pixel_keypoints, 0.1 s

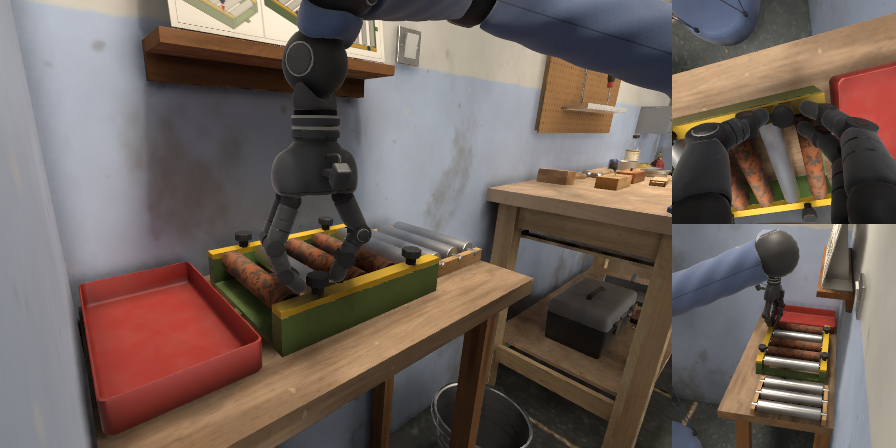R -27 65 481, -1 96 27, -93 9 -35, 39, tips 0 -32 176, 15 29 178, -15 30 178. Base. Camera 298, 2 -96 -27

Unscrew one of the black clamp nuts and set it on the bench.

R479440498496569481463569519t500509500i500490500m500490500 B500500500
